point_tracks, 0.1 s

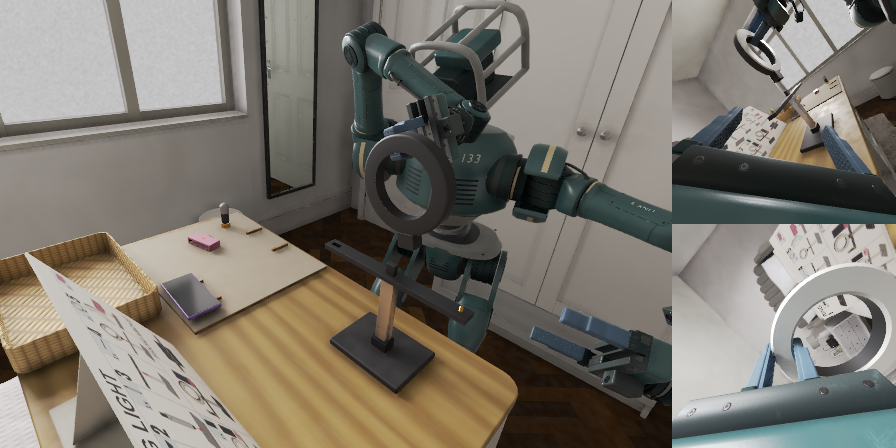R 91 -121 567, -72 32 -62, 29 95 15, 26. L 315 150 548, -87 -38 31, 13 44 89, 110. Base. Camera 1334, 4 -89 -45
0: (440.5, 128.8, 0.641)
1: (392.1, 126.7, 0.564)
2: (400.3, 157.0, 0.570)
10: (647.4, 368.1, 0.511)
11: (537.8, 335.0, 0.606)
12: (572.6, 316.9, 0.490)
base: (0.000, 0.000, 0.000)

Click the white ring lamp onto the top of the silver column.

0: (440.7, 138.7, 0.636)
1: (396.9, 139.6, 0.553)
2: (399.8, 162.4, 0.562)
